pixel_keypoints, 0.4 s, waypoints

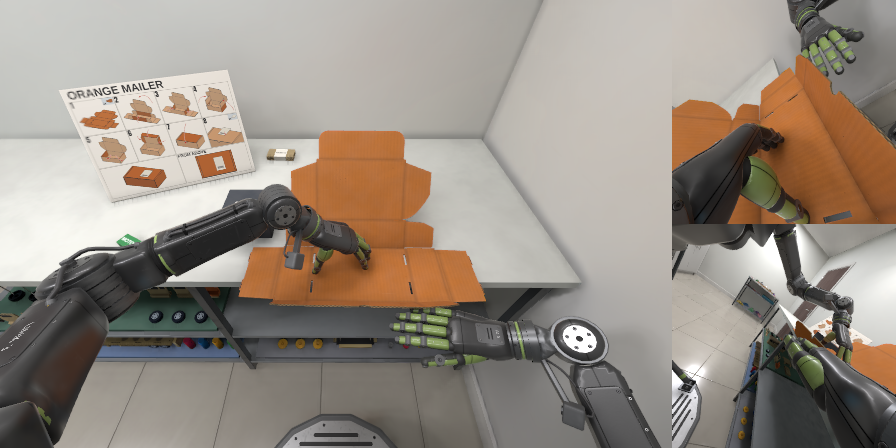R 190 254 528, -43 56 71, -88 -44 -19, 30, tips 55 104 74, 27 144 96, 5 153 102, -18 145 97, -38 120 88. L 10 97 622, 2 66 75, -99 12 -8, 96, tips 15 10 124, 21 -103 125, 3 -103 125, -12 -104 122, -28 -102 103. Base. Head 0 47. Camera 1338, 0 -68 -73

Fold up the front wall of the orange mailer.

R623619561600659553576641573t500500500i500500499m500500500r500500500l497502497 L503518516478572511527563513t500499501i500499500m501496501r500500500l500500500 B500500500
